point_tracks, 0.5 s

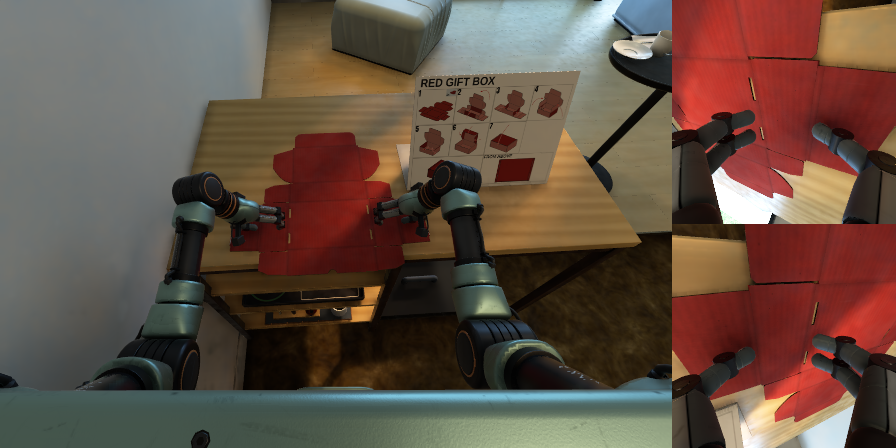R 147 -12 814, -39 32 87, -92 -8 -38, 59, tips 0 -39 137, 12 37 139, -12 37 139. L -180 4 805, 36 28 89, -93 17 33, 59, tips 0 39 137, 12 -38 138, -12 -38 138. Base. Head 0 57. Camera 1532, 0 -54 -84
0: (419.1, 201.6, 0.710)
1: (403.2, 219.9, 0.829)
2: (377.7, 217.4, 0.799)
3: (0.000, -0.039, 0.137)
4: (0.012, 0.037, 0.139)
5: (-0.012, 0.037, 0.139)
10: (236.2, 209.8, 0.698)
11: (253.3, 226.9, 0.818)
12: (279.2, 221.9, 0.792)
13: (0.000, 0.039, 0.137)
14: (0.012, -0.038, 0.138)
15: (-0.012, -0.038, 0.138)
base: (0.000, 0.000, 0.000)
head: (-0.002, 0.999)

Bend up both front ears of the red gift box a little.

0: (421.4, 206.5, 0.721)
1: (405.9, 223.7, 0.840)
2: (380.6, 220.8, 0.811)
4: (0.012, 0.038, 0.139)
5: (-0.012, 0.038, 0.139)
10: (242.7, 209.5, 0.716)
11: (258.6, 226.4, 0.836)
12: (284.2, 222.2, 0.808)
13: (0.000, 0.039, 0.138)
14: (0.012, -0.037, 0.138)
15: (-0.012, -0.037, 0.138)
